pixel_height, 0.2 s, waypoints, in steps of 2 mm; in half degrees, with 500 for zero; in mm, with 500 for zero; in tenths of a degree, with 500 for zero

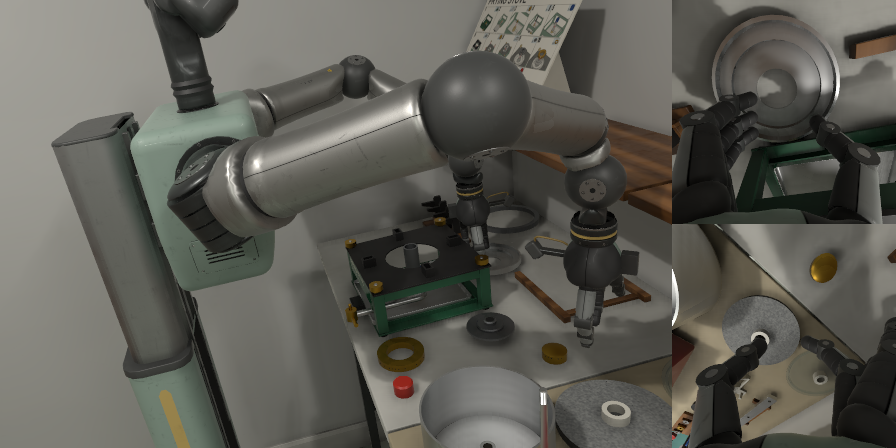R 304 519 691, -1 100 -1, 57 1 82, 38, tips 0 -29 145, 23 102 129, 0 27 146, -23 100 131. L 240 609 1154, 6 100 1, -11 2 -99, 59, tips 0 39 145, 23 -38 147, 0 -38 147, -23 -37 147. Base. Camera 1448, -7 38 92, 99 17 0

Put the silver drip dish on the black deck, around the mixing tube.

R590325465500500500501t500500500i500500500m500500500r500502498 L478249421500500500501t500500500i500500500m500500500r500500500 B500500500
